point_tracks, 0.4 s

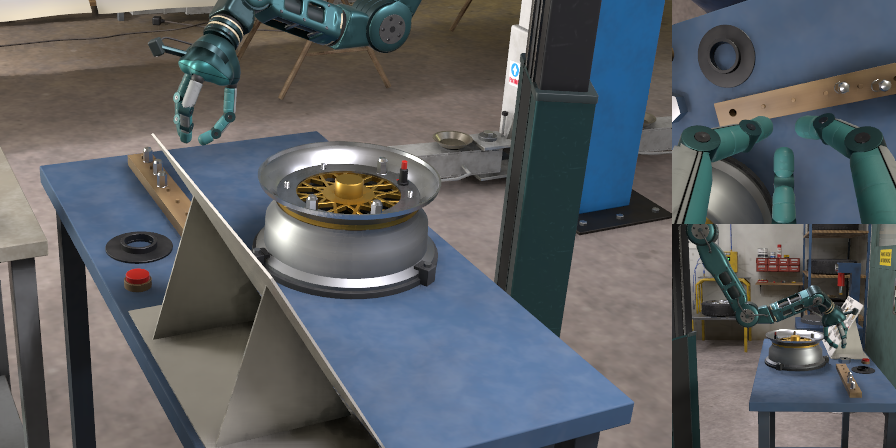R -233 -148 1811, -30 92 24, 27 -16 95, 24, tips 0 -20 153, 17 10 153, -17 10 153. Base. Camera 813, 4 -90 -44
0: (211.1, 60.5, 1.782)
1: (185.8, 132.8, 1.791)
2: (196.4, 130.5, 1.832)
3: (0.000, -0.020, 0.153)
4: (0.017, 0.010, 0.153)
5: (-0.017, 0.010, 0.153)
base: (0.000, 0.000, 0.000)

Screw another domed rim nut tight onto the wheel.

0: (165.3, 75.3, 1.825)
1: (157.8, 148.0, 1.858)
2: (171.3, 140.0, 1.895)
4: (0.017, 0.010, 0.152)
5: (-0.018, 0.010, 0.153)
